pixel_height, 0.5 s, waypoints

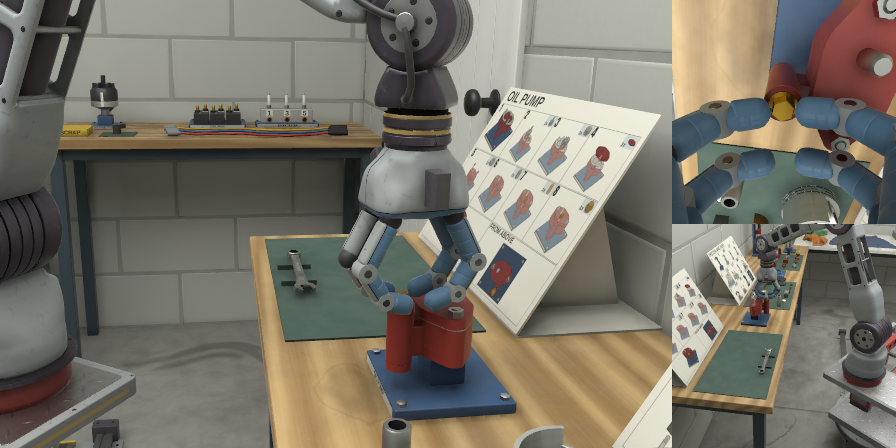R 73 241 603, 1 100 0, 94 -1 33, 14, tips 19 -15 131, 18 15 131, -18 14 131, -18 -14 131. Camera 343, 0 26 96, 100 -2 0

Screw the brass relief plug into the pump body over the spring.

R419301102500412500487t500507500i500492500m500494500r500506500
